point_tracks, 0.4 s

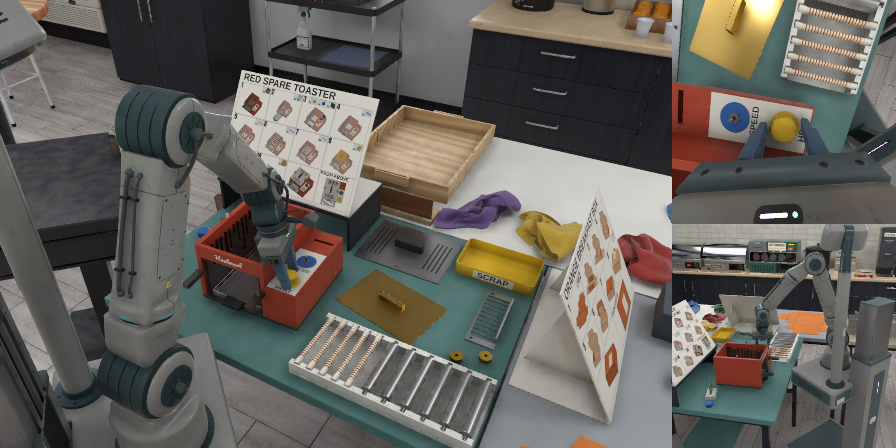R -101 111 1203, 20 82 53, -20 57 -80, 48. Base. Camera 913, 0 -82 -58
0: (274.0, 229.1, 1.139)
1: (292.6, 264.3, 1.230)
2: (284.4, 284.4, 1.176)
base: (0.000, 0.000, 0.000)

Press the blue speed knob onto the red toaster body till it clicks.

0: (272.3, 206.5, 1.108)
1: (290.9, 244.6, 1.199)
2: (282.4, 264.2, 1.144)
